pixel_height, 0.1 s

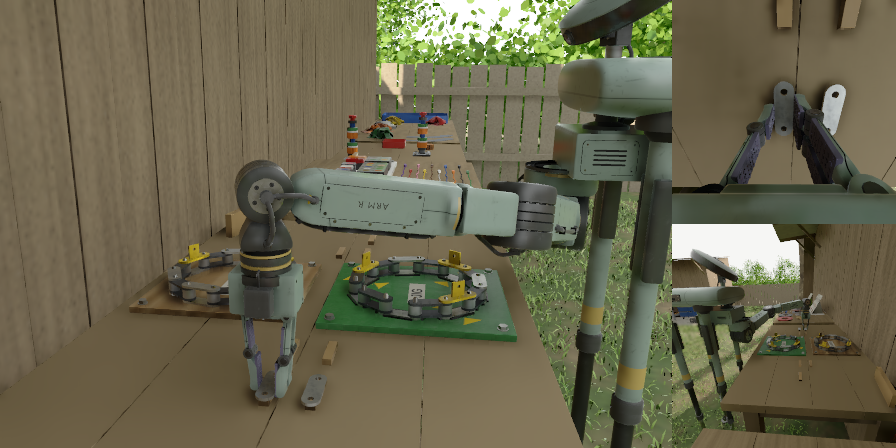R -86 386 710, 0 100 0, 99 0 -16, 23. Base. Camera 412, 0 25 97, 100 0 0

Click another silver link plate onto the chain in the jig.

R269370032500500500490
